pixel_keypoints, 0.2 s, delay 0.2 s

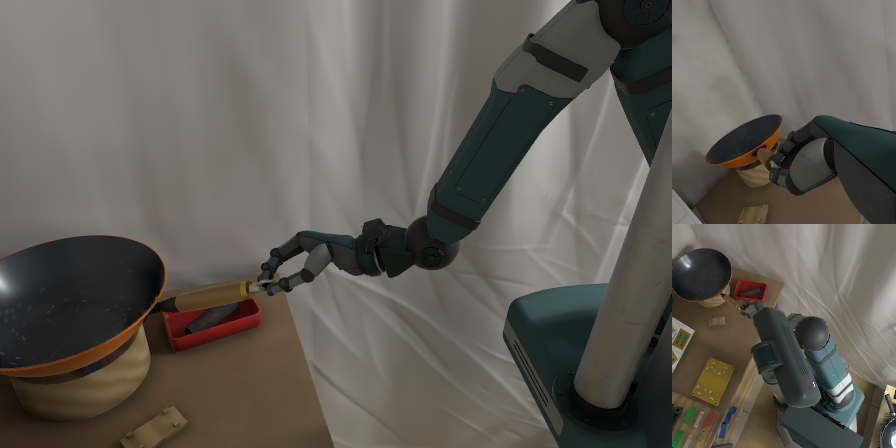R -94 86 742, -78 60 -15, -51 -48 72, 7, tips 15 36 123, 23 57 124, 7 60 124. Base. Camera 1468, 1 -85 -52

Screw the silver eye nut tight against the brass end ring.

R511563530437590504435591503t501503499i500500501m499498499 B500500500
